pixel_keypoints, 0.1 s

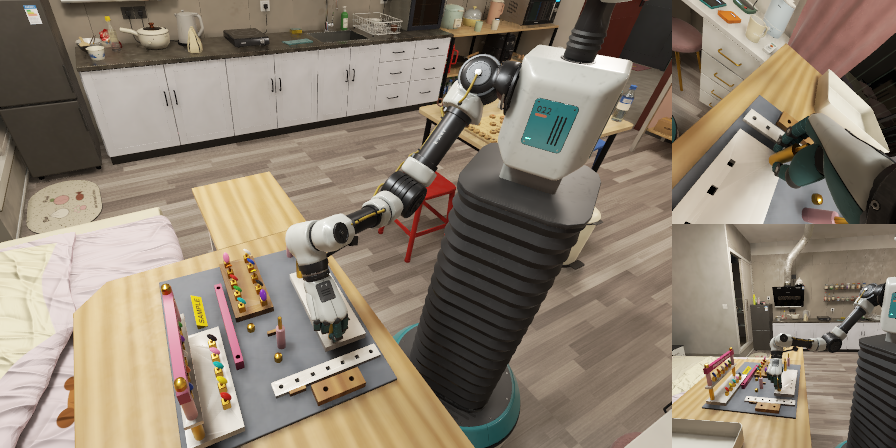R -7 239 887, -2 78 62, 45 56 -69, 12, tips 15 31 124, 25 58 126, 6 59 125, -10 42 56, -22 42 51. Base. Camera 801, 5 -78 -62

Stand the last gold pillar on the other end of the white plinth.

R497605504494652499498662509t502512497i498493498m500495498r500499501l501499501
